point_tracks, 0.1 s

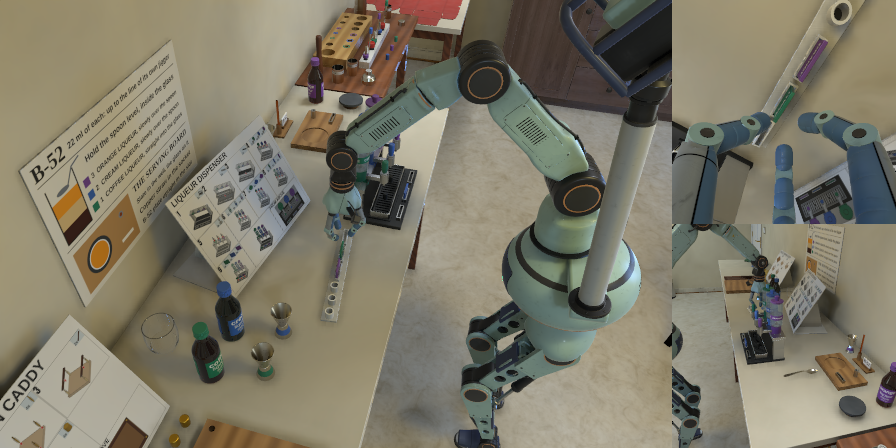R 15 17 1443, 0 73 68, -99 -10 11, 31, tips 0 -23 147, 20 12 146, -20 12 147. Base. Camera 1094, 0 -73 -68
0: (341.4, 194.2, 1.361)
1: (350.6, 230.7, 1.440)
2: (331.3, 228.7, 1.446)
3: (0.000, -0.023, 0.147)
4: (0.020, 0.012, 0.146)
5: (-0.020, 0.012, 0.147)
base: (0.000, 0.000, 0.000)

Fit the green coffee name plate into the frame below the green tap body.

0: (341.0, 198.0, 1.369)
1: (350.1, 234.1, 1.448)
2: (331.0, 232.0, 1.454)
